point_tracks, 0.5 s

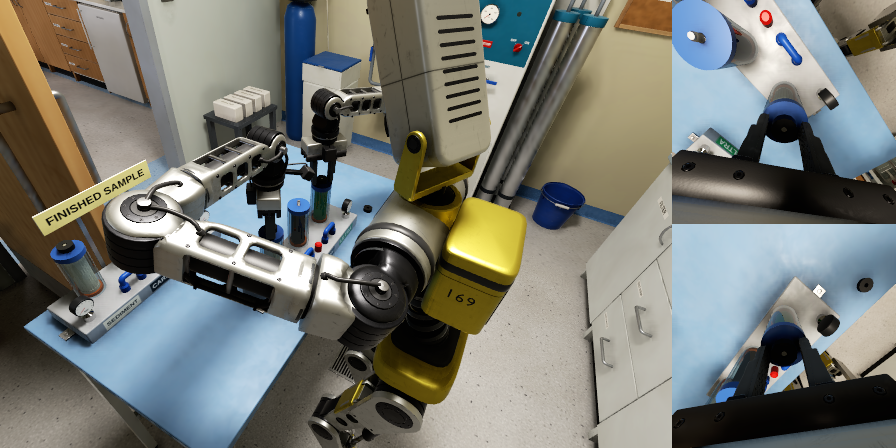R -39 -126 950, -8 75 66, 91 -21 36, 38. L -149 7 784, -8 75 66, 15 66 -73, 38. Base. Camera 717, 8 -75 -66
0: (323.6, 137.7, 0.872)
1: (311.2, 179.0, 0.940)
2: (330.4, 175.6, 0.961)
10: (267.3, 182.5, 0.705)
11: (269.8, 234.6, 0.763)
12: (269.5, 217.8, 0.805)
base: (0.000, 0.000, 0.000)

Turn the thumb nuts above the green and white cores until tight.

0: (323.6, 137.5, 0.872)
1: (317.1, 182.5, 0.929)
2: (324.7, 172.1, 0.971)
10: (267.3, 182.4, 0.705)
11: (279.0, 231.6, 0.773)
12: (260.5, 220.5, 0.795)
